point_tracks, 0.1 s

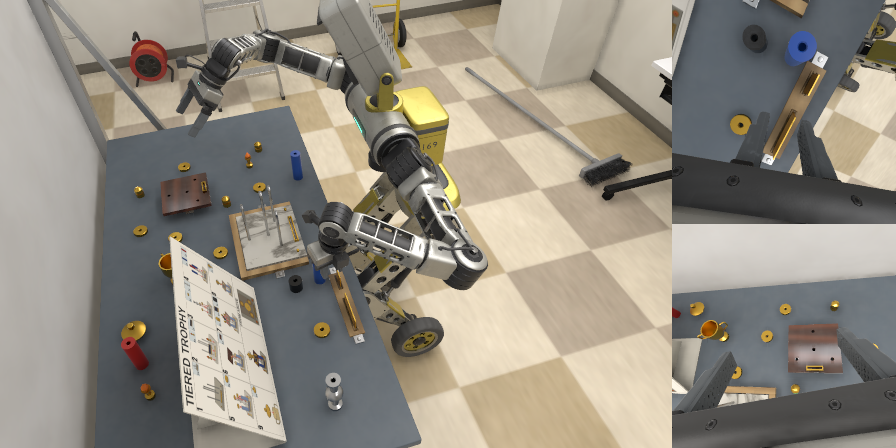R -398 -278 1355, -58 74 34, -45 -64 62, 110. L -10 110 1218, -4 57 82, 87 -38 31, 32. Base. Camera 1106, -4 -68 -73
0: (208.4, 81.9, 1.314)
1: (192.9, 132.2, 1.314)
2: (179.8, 107.2, 1.395)
10: (332.9, 241.9, 1.119)
11: (340.3, 264.3, 1.226)
12: (321.3, 273.0, 1.210)
base: (0.000, 0.000, 0.000)

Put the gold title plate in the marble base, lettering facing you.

0: (208.4, 82.1, 1.314)
1: (192.9, 132.3, 1.315)
2: (179.8, 107.3, 1.395)
10: (340.4, 253.8, 1.136)
11: (350.1, 279.1, 1.235)
12: (330.3, 286.0, 1.223)
